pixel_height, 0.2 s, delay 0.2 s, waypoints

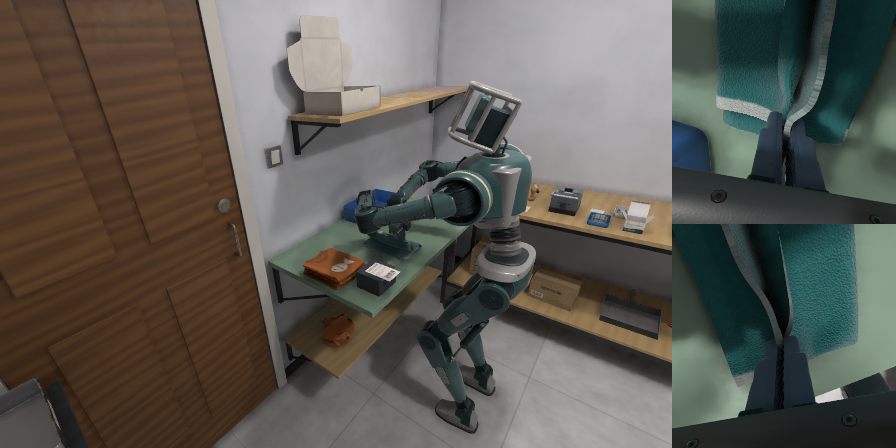R 251 733 1313, 16 97 18, 65 -24 72, 3. L 136 736 1422, 18 95 26, -70 31 -64, 5. Base. Camera 806, -3 43 90, 100 7 0

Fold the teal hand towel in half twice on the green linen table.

R398248039508501493498 L371239036509494480495 B500500500
